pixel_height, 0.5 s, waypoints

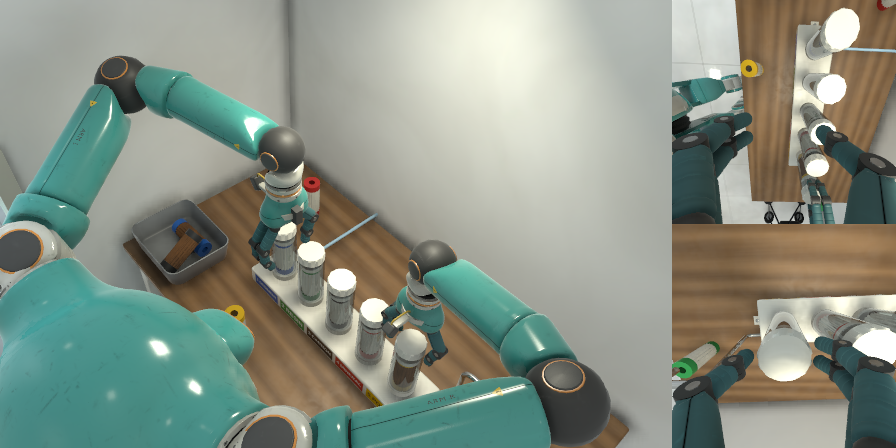R 173 921 559, 0 100 1, -67 -1 74, 66, tips 0 -42 146, 12 41 147, -12 41 147. L -60 815 690, 0 100 1, 76 -1 65, 70, tips 0 44 145, 12 -43 147, -12 -43 147. Base. Camera 1128, 3 73 68, 100 -4 0

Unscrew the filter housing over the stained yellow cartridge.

R411341207500501500476t500512500i500488500m500488500 L285247312500500500501t500500500i500500500m500500500 B500500500
